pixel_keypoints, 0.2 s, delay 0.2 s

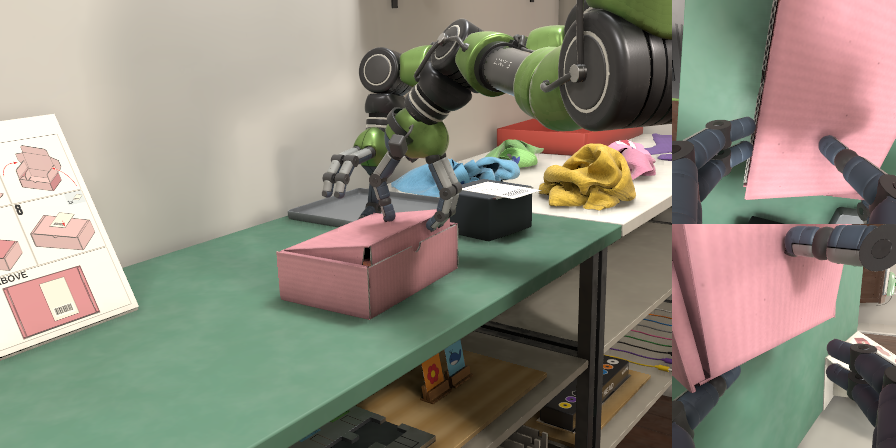R 17 -25 1170, -42 78 -46, -40 -61 -68, 73, tips 0 -46 145, 12 44 147, -12 44 147. L 111 -12 1076, 0 95 30, -87 -15 48, 54, tips 0 39 145, 12 -32 146, -12 -33 146. Base. Camera 1189, -6 -96 -26

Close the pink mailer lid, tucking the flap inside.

R564346490537451493517416515t500518500i500482500m500482500 L567374515564502495608493493t500498501i500496501m500497501 B500500500
